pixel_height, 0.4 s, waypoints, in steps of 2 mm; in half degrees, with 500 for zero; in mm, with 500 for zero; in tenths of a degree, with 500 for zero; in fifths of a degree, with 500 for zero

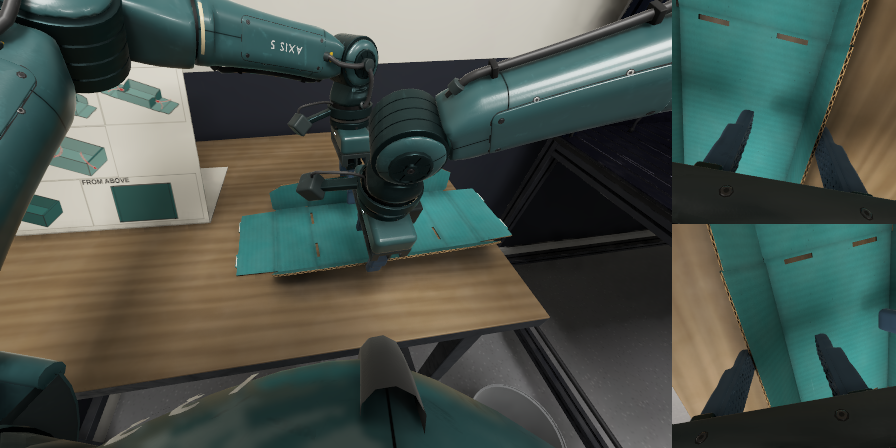R 50 316 266, -5 97 25, -17 -26 95, 59. L 24 319 409, 2 99 -10, -17 10 98, 58. Base. Head 8 46. Camera 1177, 0 72 70, 100 0 0

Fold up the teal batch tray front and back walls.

R365231434534500506461 L351191432484501497462
